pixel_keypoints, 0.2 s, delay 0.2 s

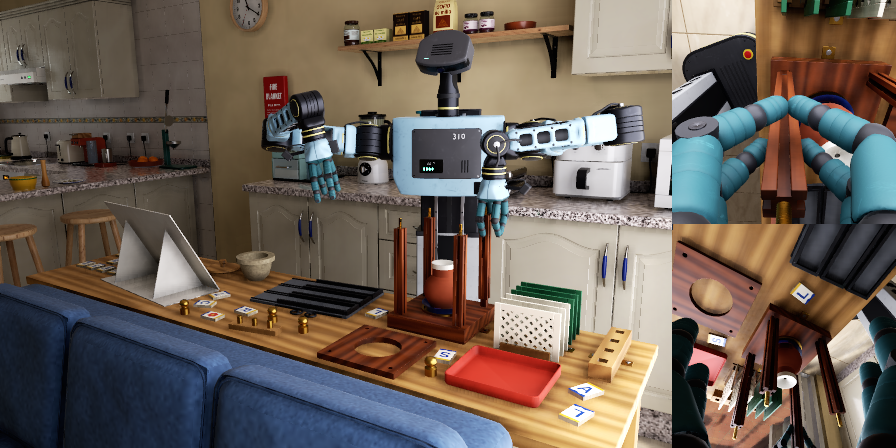R -21 -81 1469, 23 96 18, 10 -20 97, 112, tips 19 -66 131, 19 66 131, -19 66 131, -19 -66 131. L 397 17 1470, 3 98 20, -55 18 -81, 0, tips 18 10 128, 19 -5 127, -19 -16 131, -19 17 131. Base. Camera 556, -2 -98 -20

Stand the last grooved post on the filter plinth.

R480382500t500500500i500500500r500500500 L656450502653521502655519502t500499500i500502499m500514495r500487495
